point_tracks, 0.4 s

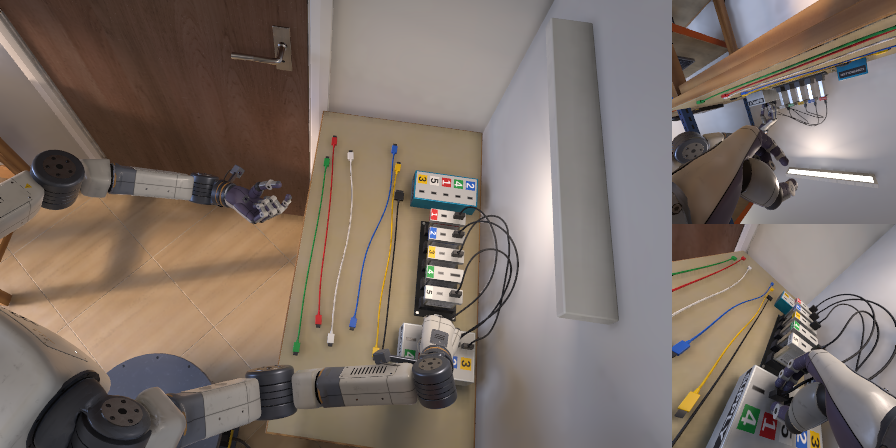R 200 254 1121, 5 37 93, 29 -89 34, 20, tips 15 30 124, 24 64 125, 6 65 125, -10 40 65, -21 40 57. L -123 -72 1160, 69 -30 -65, -58 -78 -25, 10, tips 15 -29 124, 16 -65 125, 6 -44 74, -10 -40 66, -21 -39 59. Base. Camera 2000, 4 -40 -91
0: (433.2, 329.0, 1.010)
1: (424.2, 347.6, 1.114)
2: (428.4, 330.0, 1.128)
3: (0.015, 0.030, 0.124)
4: (0.024, 0.064, 0.125)
5: (0.006, 0.065, 0.125)
6: (-0.010, 0.040, 0.065)
7: (-0.021, 0.040, 0.057)
10: (249.8, 208.1, 1.238)
11: (276.7, 185.8, 1.156)
12: (284.8, 196.4, 1.164)
13: (0.015, -0.029, 0.124)
14: (0.016, -0.065, 0.125)
15: (0.006, -0.044, 0.074)
16: (-0.010, -0.040, 0.066)
17: (-0.021, -0.039, 0.059)
base: (0.000, 0.000, 0.000)

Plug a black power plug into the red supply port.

0: (427.9, 327.5, 1.009)
1: (420.1, 347.0, 1.112)
2: (424.5, 328.6, 1.127)
3: (0.015, 0.029, 0.124)
4: (0.024, 0.066, 0.125)
6: (-0.010, 0.040, 0.069)
7: (-0.021, 0.039, 0.058)
10: (249.8, 208.1, 1.238)
11: (276.8, 185.9, 1.156)
12: (284.8, 196.3, 1.164)
13: (0.015, -0.028, 0.124)
14: (0.015, -0.065, 0.125)
